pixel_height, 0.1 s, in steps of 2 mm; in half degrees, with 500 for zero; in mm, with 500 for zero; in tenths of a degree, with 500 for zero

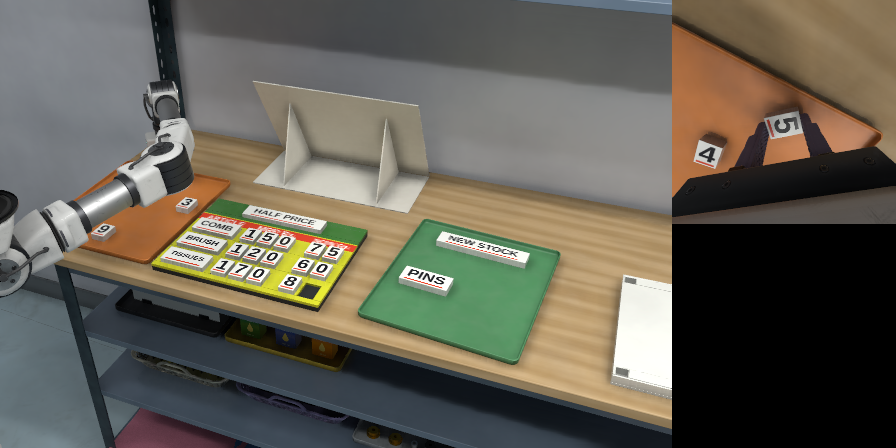R -425 894 1608, -1 100 1, 95 0 31, 45. Base. Camera 1801, -1 55 84, 100 1 0

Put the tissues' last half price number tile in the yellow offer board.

R173172457500500500490 B500500500
